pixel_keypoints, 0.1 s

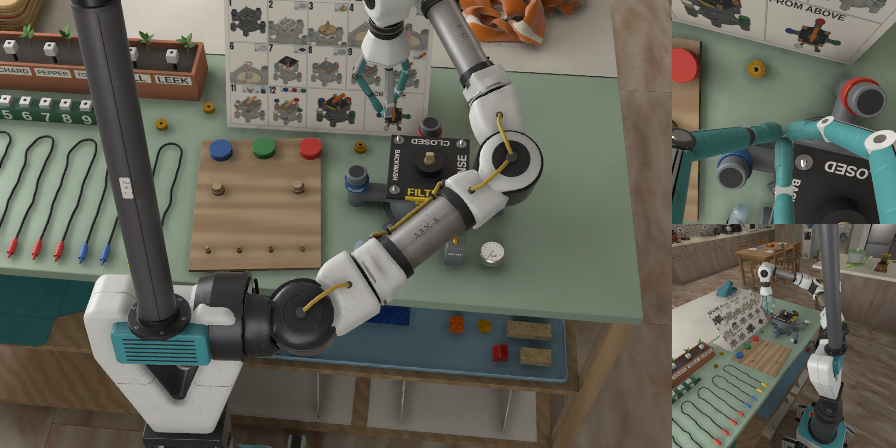R 92 -220 1675, 3 56 82, 93 29 -23, 3, tips 0 -8 199, 7 4 199, -6 4 199. Base. Camera 1411, -2 -57 -82

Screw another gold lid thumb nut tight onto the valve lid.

R548259501542325500551329501t500500500i501500500m499500500 B500500500
